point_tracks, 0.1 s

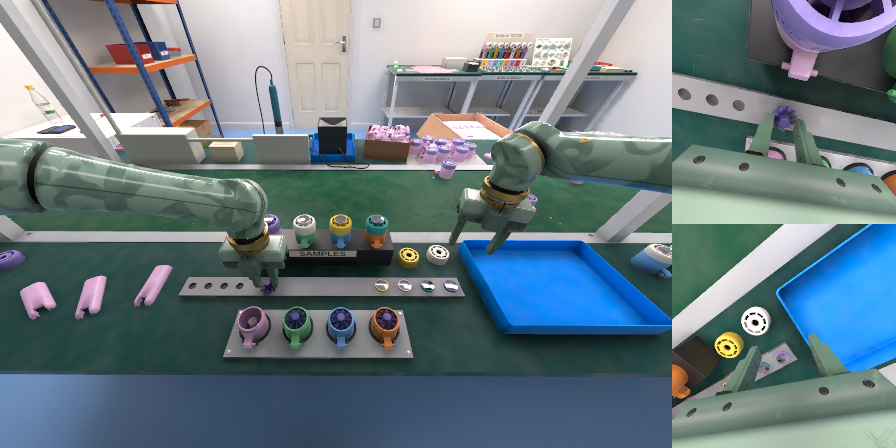R 298 44 492, 0 75 66, 94 23 -25, 66. L -153 124 489, 0 75 67, 100 0 -1, 28. Base. Head 0 42. Camera 456, 0 -74 -67
0: (497.1, 197.9, 0.413)
1: (449.7, 238.0, 0.503)
2: (492.7, 247.8, 0.482)
10: (251.2, 242.1, 0.409)
11: (276.2, 280.0, 0.489)
12: (254.1, 280.0, 0.489)
base: (0.000, 0.000, 0.000)
head: (0.001, 0.734)

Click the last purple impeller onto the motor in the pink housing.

0: (497.1, 198.0, 0.413)
1: (449.7, 238.0, 0.503)
2: (492.7, 247.9, 0.482)
10: (251.6, 242.1, 0.410)
11: (269.9, 279.9, 0.490)
12: (260.7, 279.9, 0.490)
head: (0.003, 0.733)
